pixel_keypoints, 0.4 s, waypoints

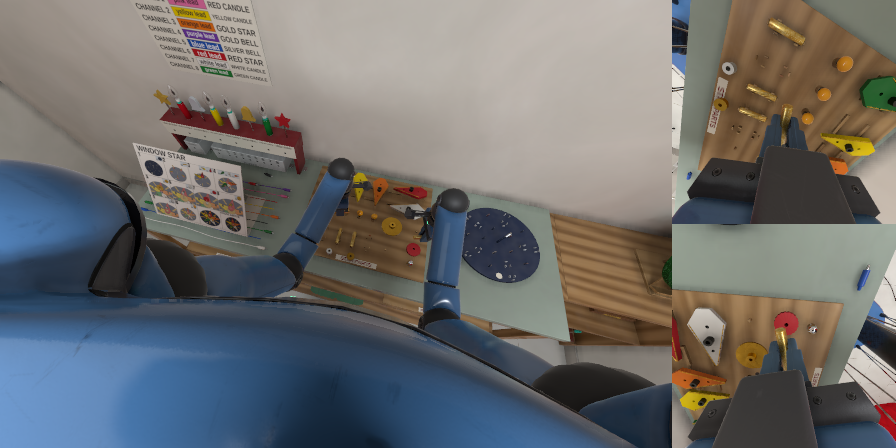R 309 44 822, 0 45 89, 0 89 -45, 12. L 15 -49 868, 0 46 89, -1 -89 46, 12. Base. Camera 881, 0 -45 -89

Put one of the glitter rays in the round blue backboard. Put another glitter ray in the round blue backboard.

R600493499589514495585520505 L504451499502475496504483503 B500500500
